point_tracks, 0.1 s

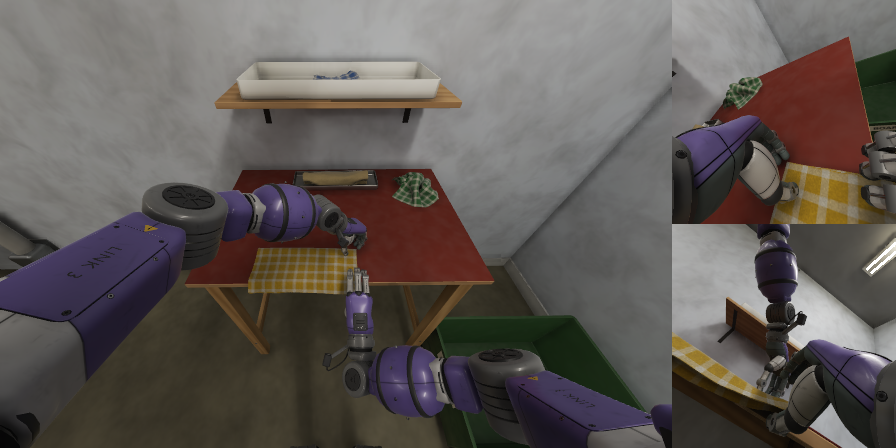R 45 164 630, 1 -46 89, 0 -89 -46, 54, tips 15 12 124, 21 80 125, 4 81 125, -12 81 121. L 52 78 712, -4 72 70, -79 41 -46, 35, tips 15 -22 124, 21 -71 125, 4 -71 125, -13 -72 121. Base. Head 0 46. Camera 582, 0 -70 -72
0: (354.0, 316.6, 0.524)
1: (350.6, 290.9, 0.647)
2: (351.6, 270.8, 0.613)
3: (0.015, 0.012, 0.124)
4: (0.021, 0.080, 0.125)
5: (0.004, 0.081, 0.125)
6: (-0.012, 0.081, 0.121)
10: (355.1, 220.2, 0.629)
11: (344.7, 251.6, 0.700)
12: (357.7, 243.7, 0.725)
13: (0.015, -0.022, 0.124)
14: (0.021, -0.071, 0.125)
15: (0.004, -0.071, 0.125)
16: (-0.013, -0.072, 0.121)
base: (0.000, 0.000, 0.000)
head: (-0.001, 0.799)

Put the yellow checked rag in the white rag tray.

0: (354.0, 317.3, 0.524)
1: (350.7, 290.0, 0.645)
2: (351.5, 272.9, 0.616)
3: (0.015, 0.018, 0.124)
4: (0.021, 0.075, 0.125)
5: (0.004, 0.076, 0.125)
6: (-0.012, 0.076, 0.121)
10: (354.7, 220.5, 0.628)
11: (345.5, 251.2, 0.701)
12: (356.4, 244.6, 0.722)
13: (0.015, -0.026, 0.124)
14: (0.021, -0.066, 0.125)
15: (0.004, -0.066, 0.125)
16: (-0.013, -0.068, 0.121)
